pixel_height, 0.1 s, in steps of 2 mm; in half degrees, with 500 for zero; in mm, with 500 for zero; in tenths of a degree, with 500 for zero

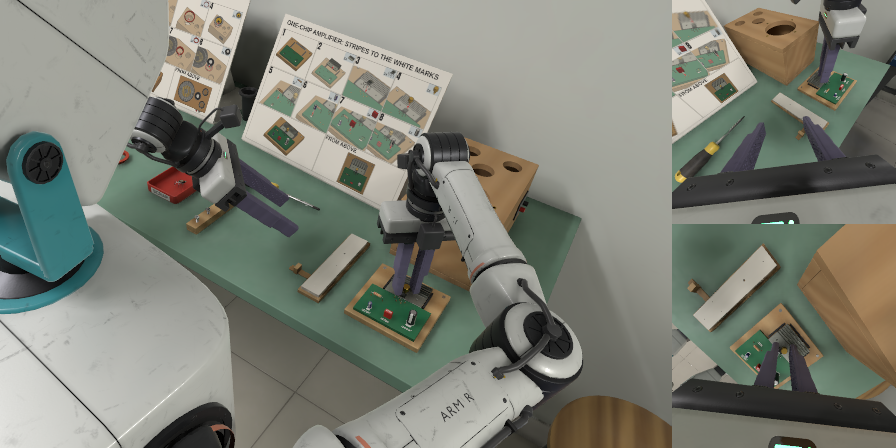R 178 629 596, 0 100 0, 99 0 17, 20. L -36 560 678, 69 70 18, 26 0 -97, 70. Base. Camera 1469, 6 65 76, 100 -9 0

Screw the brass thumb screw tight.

R406284420500446500500 L283212455 B500500500
